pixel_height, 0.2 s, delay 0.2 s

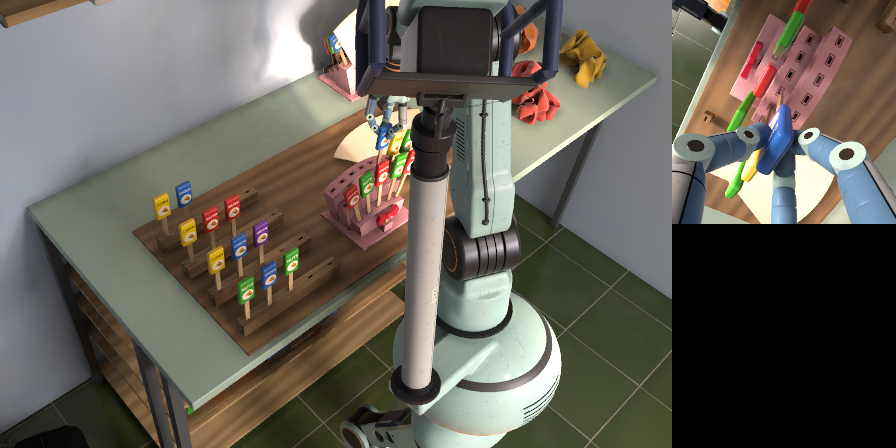R 165 983 1227, -7 99 -10, -69 3 73, 5, tips 0 -19 146, 5 3 146, -6 3 146. Base. Camera 1242, 4 73 69, 100 -6 0

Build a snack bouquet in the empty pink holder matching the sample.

R382130256500500500499t500515493i483489487m517490487
